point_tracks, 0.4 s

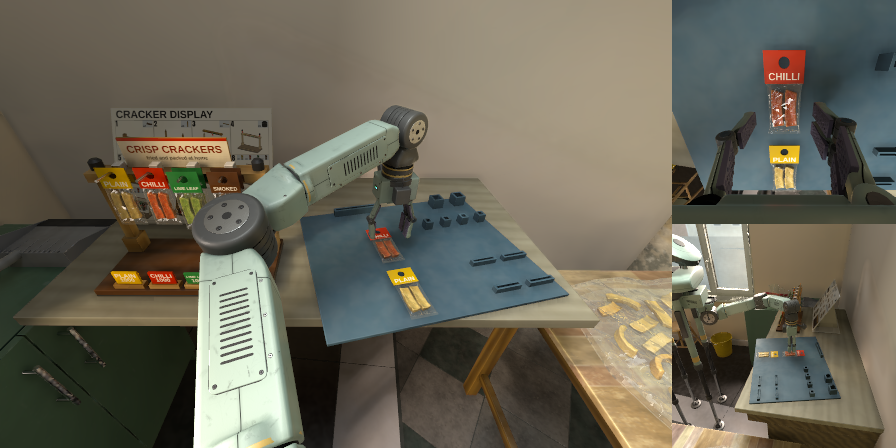R 127 14 690, 0 81 59, 98 -12 17, 71. Base. Head -20 36. Camera 491, 0 -81 -59
0: (393.9, 184.6, 0.618)
1: (369.7, 231.2, 0.682)
2: (405.3, 226.4, 0.697)
base: (0.000, 0.000, 0.000)
head: (-0.349, 0.628)

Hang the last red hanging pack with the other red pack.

0: (393.5, 186.6, 0.622)
1: (369.4, 232.9, 0.685)
2: (404.8, 228.0, 0.701)
head: (-0.352, 0.628)
